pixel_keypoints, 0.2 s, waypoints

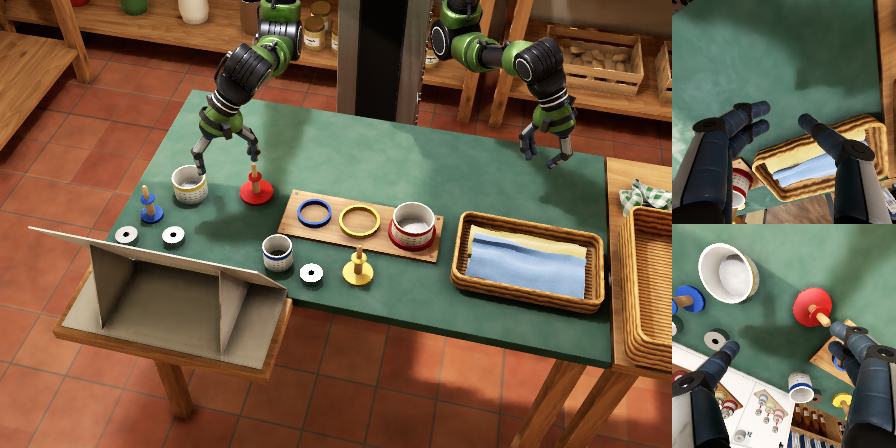R -238 -138 1483, -1 64 76, 89 -34 29, 100, tips 0 -59 145, 12 58 147, -12 58 147. L 461 -150 1523, -1 65 76, 73 53 -44, 31, tips 0 25 145, 12 -23 146, -12 -23 147. Base. Camera 1187, 1 -65 -76

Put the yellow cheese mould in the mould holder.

R363339511343411511398390509t500499500i500500500m500501500 L717338500714408499692390501t500500500i500500500m500500500 B500500500
